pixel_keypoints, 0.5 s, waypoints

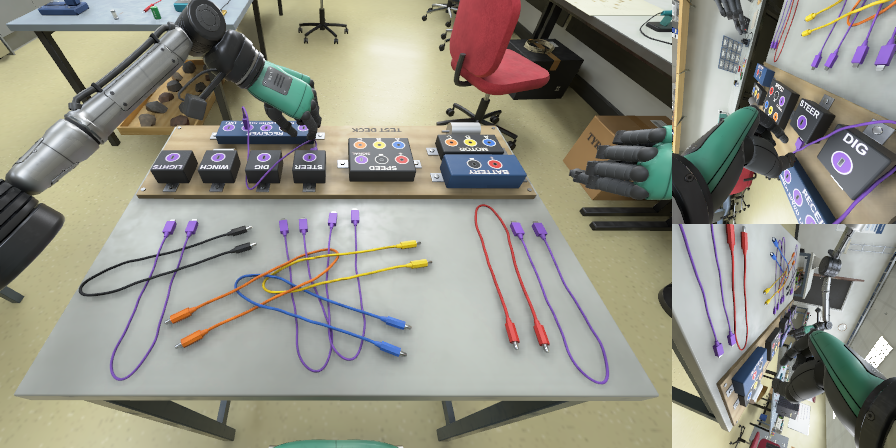R 345 -71 406, -21 -26 94, -97 20 -16, 12, tips 15 27 124, 15 66 125, 7 43 74, -10 40 66, -21 39 60. L -66 -171 568, 11 27 96, -96 -22 18, 9, tips 15 -30 124, 15 -63 126, 7 -44 74, -10 -41 65, -21 -39 59. Base. Head 0 40. Camera 399, 0 -64 -77

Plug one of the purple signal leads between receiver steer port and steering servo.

R868437500763417501743423501t500500500i500500500m499500500r500499500l500500500 L447298514456361512473365511t500501500i500500500m500501499r500501501l501500500 B500500500 E501500
